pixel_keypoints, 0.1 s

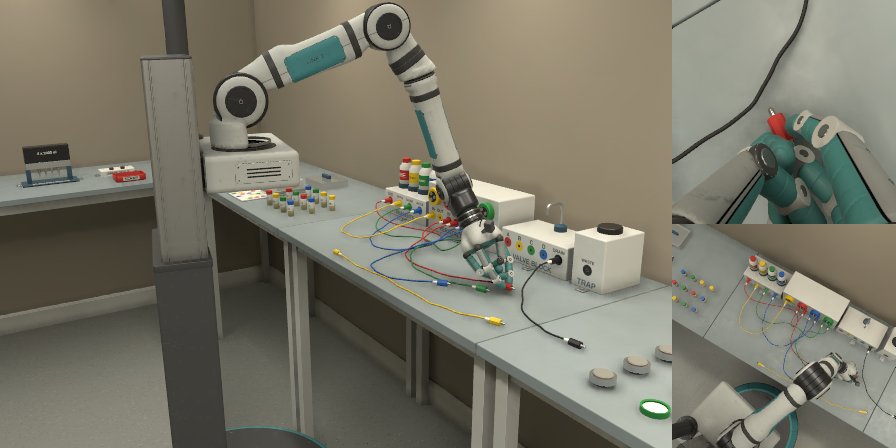R 385 133 1521, 41 89 -22, -55 43 72, 19, tips 0 29 93, 13 -3 149, -5 -9 130, 7 -13 112, -13 -2 149. Base. Camera 578, -3 -96 -27

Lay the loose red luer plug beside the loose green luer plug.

R641523501672584497659596501t500499505i495501498m495497494r504499494l505500498
